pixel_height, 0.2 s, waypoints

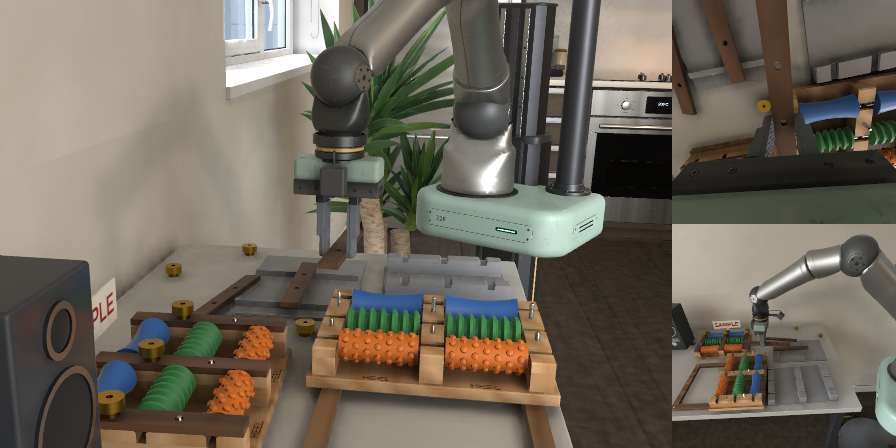R 8 286 958, 0 100 -2, 98 -1 -21, 25. Base. Camera 409, 0 26 97, 100 -2 0

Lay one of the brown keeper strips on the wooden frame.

R331269123499500500475 B500500500
